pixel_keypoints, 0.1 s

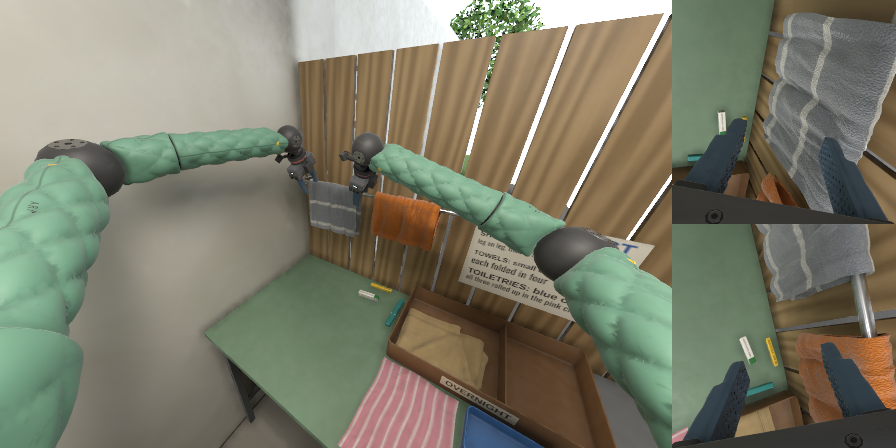R 88 -101 802, 1 51 86, 50 -75 44, 60. L -105 -161 917, 26 61 74, 50 -75 44, 60. Base. Camera 824, 0 -89 -46

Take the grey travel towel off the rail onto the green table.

R519407523511454524521432521 L457393520474419518464439520 B500500500
